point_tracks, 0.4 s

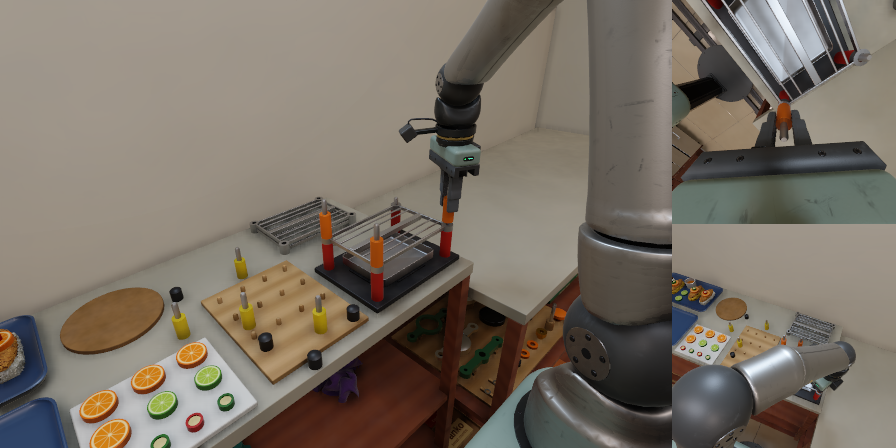R 219 -41 767, 6 88 47, -19 -45 87, 20. Base. Camera 471, -5 -88 -47
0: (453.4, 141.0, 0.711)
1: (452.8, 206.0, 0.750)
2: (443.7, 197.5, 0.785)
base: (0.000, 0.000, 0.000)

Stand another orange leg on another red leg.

0: (453.1, 145.8, 0.715)
1: (450.1, 207.9, 0.763)
2: (445.7, 203.6, 0.780)
